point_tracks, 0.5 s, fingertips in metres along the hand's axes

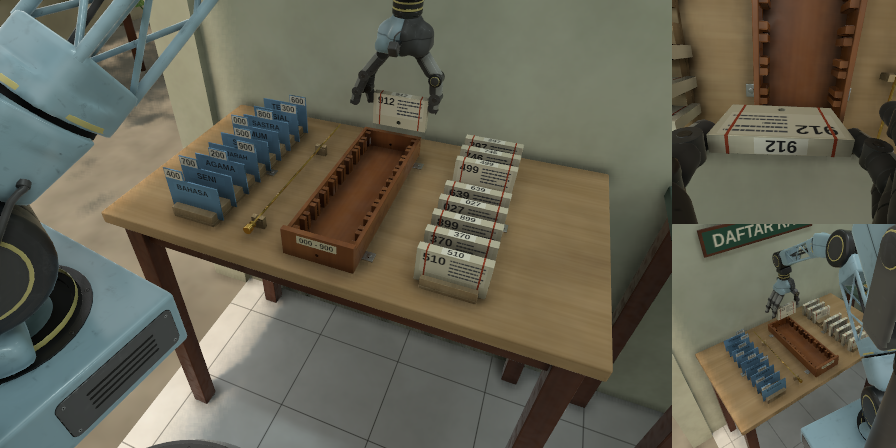R 143 -279 1024, 1 77 64, -91 -25 32, 118, tips 0 -75 177, 30 95 176, 0 67 178, -30 101 174. Base. Camera 613, -2 -76 -64
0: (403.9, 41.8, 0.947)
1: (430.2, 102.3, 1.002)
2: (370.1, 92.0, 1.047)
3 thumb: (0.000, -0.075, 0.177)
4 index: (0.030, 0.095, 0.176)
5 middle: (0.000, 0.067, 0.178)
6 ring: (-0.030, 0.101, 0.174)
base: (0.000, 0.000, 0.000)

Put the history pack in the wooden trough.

0: (391.9, 50.9, 0.984)
1: (414.6, 108.1, 1.042)
2: (363.3, 99.0, 1.081)
3 thumb: (0.000, -0.065, 0.178)
5 middle: (0.000, 0.052, 0.179)
6 ring: (-0.030, 0.095, 0.175)
